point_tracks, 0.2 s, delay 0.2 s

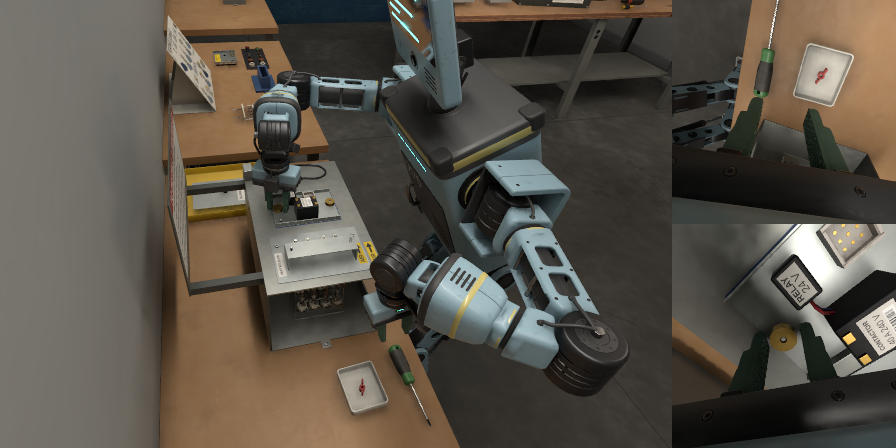R -150 -47 1149, -5 75 66, 97 19 -14, 32. L 119 221 912, 7 72 69, -94 27 -19, 42. Base. Camera 1715, 6 -75 -66
0: (275.2, 166.7, 1.070)
1: (267.5, 203.2, 1.153)
2: (286.7, 206.8, 1.146)
10: (394.0, 294.6, 0.829)
11: (379.0, 334.8, 0.906)
12: (406.6, 325.3, 0.917)
base: (0.000, 0.000, 0.000)

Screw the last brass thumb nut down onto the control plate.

0: (275.5, 166.5, 1.070)
1: (273.4, 204.3, 1.151)
2: (280.8, 205.7, 1.148)
10: (393.9, 294.7, 0.829)
11: (379.0, 334.9, 0.906)
12: (406.5, 325.4, 0.917)
